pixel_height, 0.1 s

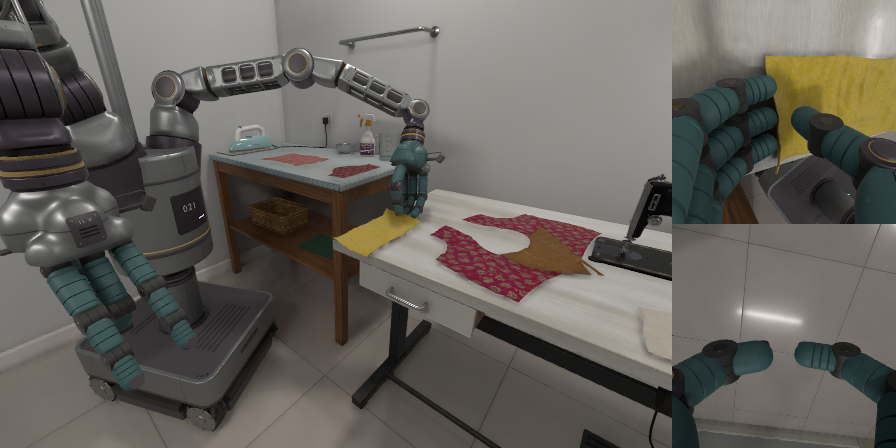R -377 332 382, 0 100 -1, 85 0 -52, 20, tips 0 -26 208, 37 164 206, 0 23 211, -37 164 206. L 222 366 973, -18 86 -47, -60 -47 -64, 15, tips 0 23 232, 37 -20 234, 0 -20 234, -37 -20 234. Camera 514, -1 39 92, 100 2 0

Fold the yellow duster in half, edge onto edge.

R105323181500500500501t500500500i500501500m500500500r500500500 L404206151503500497515t500508500i500492500m500493500r500492500
